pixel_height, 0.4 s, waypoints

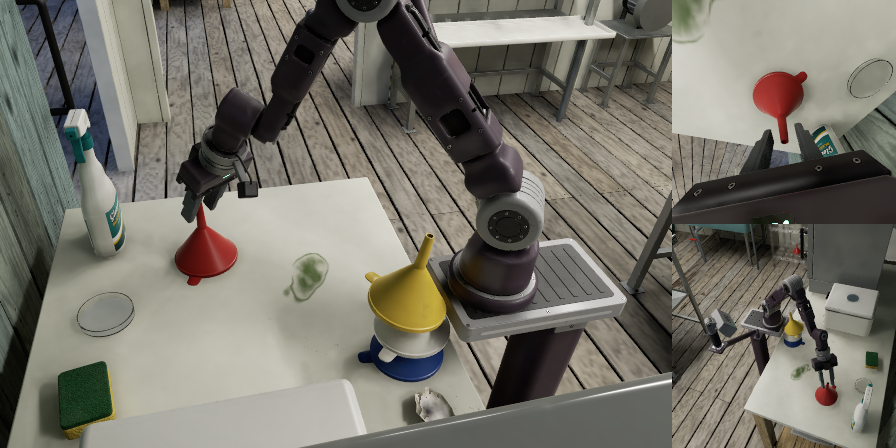R -222 576 784, -38 88 30, -63 0 -78, 37. Camera 692, 2 61 79, 100 -3 0

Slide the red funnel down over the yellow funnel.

R197213097500500501495
